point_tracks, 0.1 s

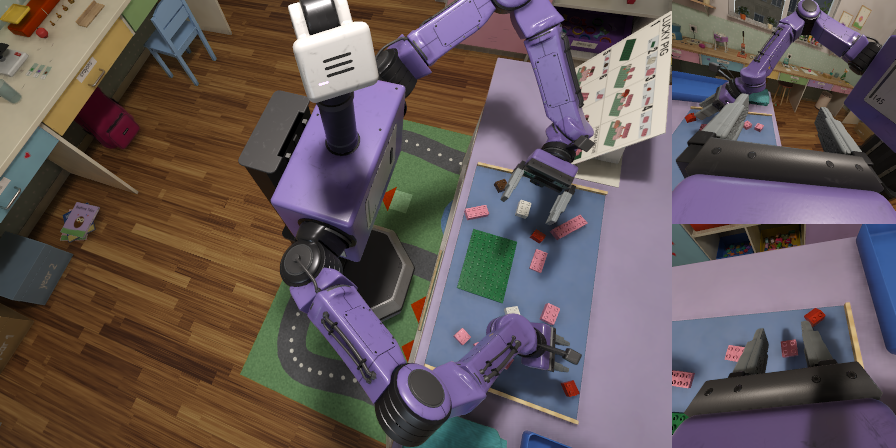R 533 312 853, 80 38 46, -25 91 -32, 48. L 420 -38 779, -53 83 -18, -84 -50 20, 94. Base. Camera 1077, -13 -37 -92
0: (532.0, 342.9, 0.797)
1: (560.2, 339.7, 0.864)
2: (559.0, 369.3, 0.841)
10: (551.8, 161.5, 0.801)
11: (503.8, 192.9, 0.791)
12: (553.8, 218.5, 0.768)
base: (0.000, 0.000, 0.000)

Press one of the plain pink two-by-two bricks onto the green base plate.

0: (527.3, 344.1, 0.829)
1: (555.2, 341.4, 0.895)
2: (553.5, 370.0, 0.873)
10: (551.8, 161.4, 0.801)
11: (503.7, 192.8, 0.791)
12: (553.7, 218.4, 0.768)
